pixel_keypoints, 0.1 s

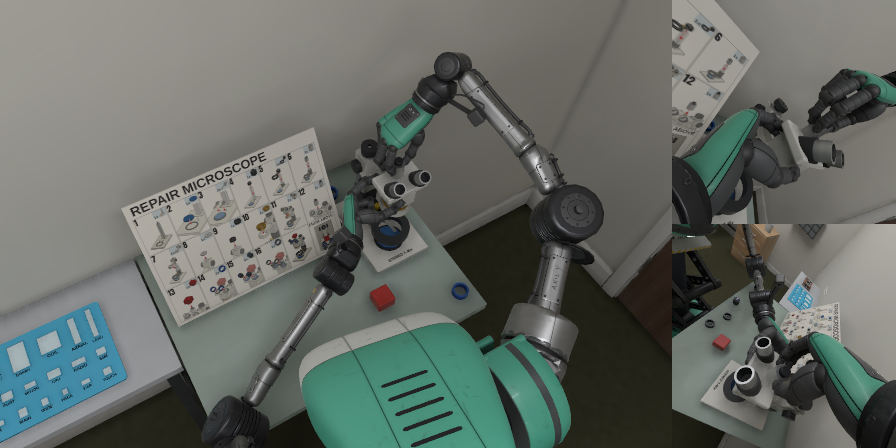R 124 -120 1208, -2 54 84, -85 43 -30, 20, tips 15 29 124, 24 65 125, 7 64 125, -10 40 64, -21 39 57. L 110 -65 1252, 86 -42 29, 51 73 -46, 52, tips 15 -13 125, 23 -80 125, 6 -81 126, -10 -43 56, -22 -42 51. Base. Camera 1229, 2 -54 -84

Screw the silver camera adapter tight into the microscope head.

R569348500567406498556413502t502522493i498486496m499489496r500500498l500500499 L503487500560466503545437497t503471494i499516498m500516496r500500500l500500500 B500500500
